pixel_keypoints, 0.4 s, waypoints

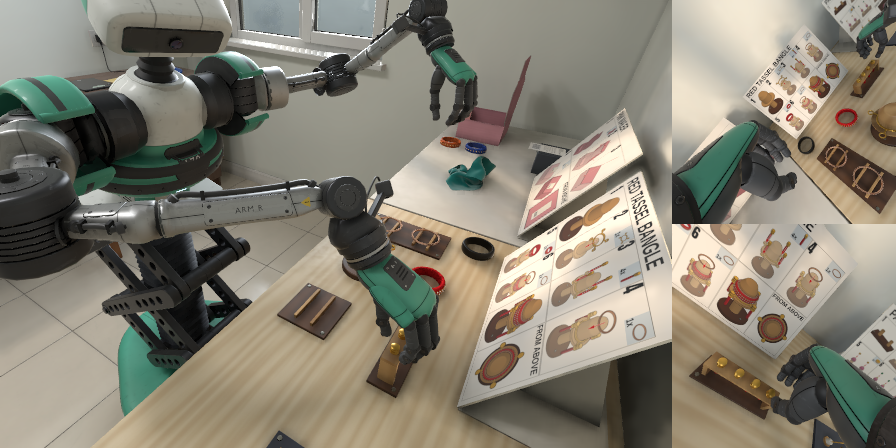R 90 157 515, -6 83 55, 86 32 -40, 23, tips 15 28 125, 21 66 126, 4 66 126, -12 66 122, -28 68 109. L 235 -233 789, -5 84 55, -62 -46 63, 23, tips 15 -28 124, 21 -66 125, 4 -66 125, -12 -67 122, -27 -69 109. Base. Camera 503, 6 -84 -55

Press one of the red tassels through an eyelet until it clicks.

R573583532547665526571683530t500500500i500500500m500500500r500500500l500500500 L619250500598335500614343500t500500500i500500500m500500500r500499500l500499500
